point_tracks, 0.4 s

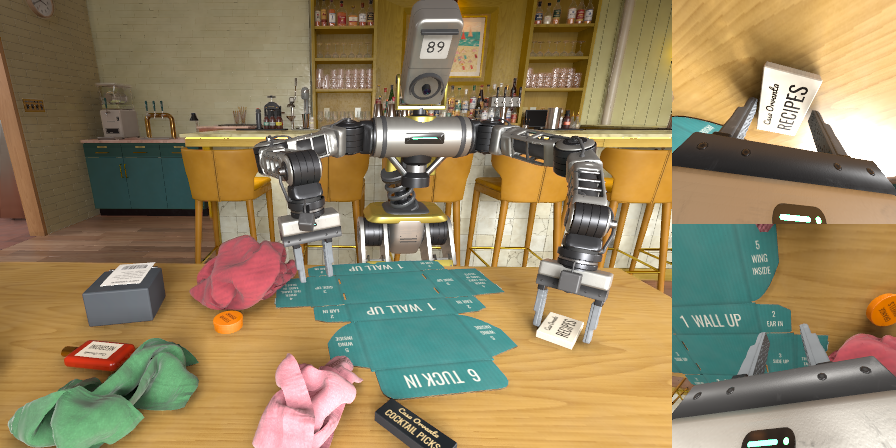R -40 96 716, 10 94 31, -95 18 -24, 44. L 432 197 691, -14 98 13, 73 19 -65, 73. Base. Camera 402, 0 -96 -28
0: (307.0, 213.7, 0.678)
1: (330.1, 267.9, 0.724)
2: (299.0, 274.8, 0.708)
10: (575.2, 265.6, 0.675)
11: (589.8, 335.8, 0.660)
12: (534.2, 317.3, 0.721)
base: (0.000, 0.000, 0.000)

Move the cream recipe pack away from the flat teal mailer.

0: (307.1, 213.8, 0.678)
1: (330.2, 268.0, 0.724)
2: (299.0, 275.0, 0.708)
10: (575.1, 265.5, 0.675)
11: (587.1, 334.7, 0.663)
12: (536.4, 317.9, 0.718)
